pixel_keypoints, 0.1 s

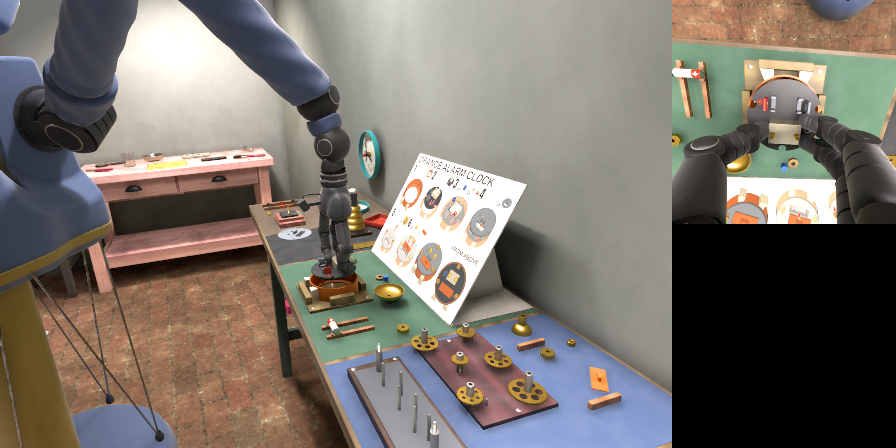R 5 79 998, 5 94 35, -30 -32 90, 36, tips 0 -29 177, 15 28 178, -15 30 178. Base. Camera 1281, -6 -95 -32

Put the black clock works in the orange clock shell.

R498485501504562511498551496t500511497i500492498m500490498 B500500500
